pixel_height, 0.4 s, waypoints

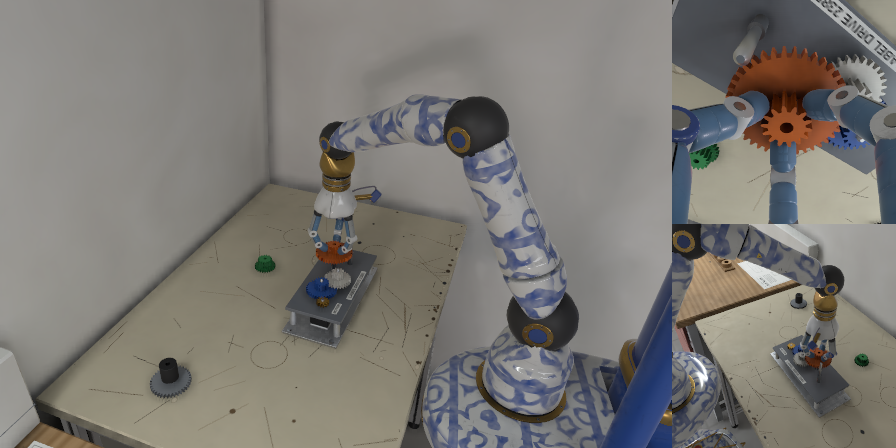R 20 655 986, 1 100 2, -26 2 -97, 25, tips 0 -19 146, 19 11 146, -18 10 146. Base. Camera 785, 2 52 85, 100 -4 0

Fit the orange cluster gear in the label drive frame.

R333247119500500500485t500508497i490494496m511494495
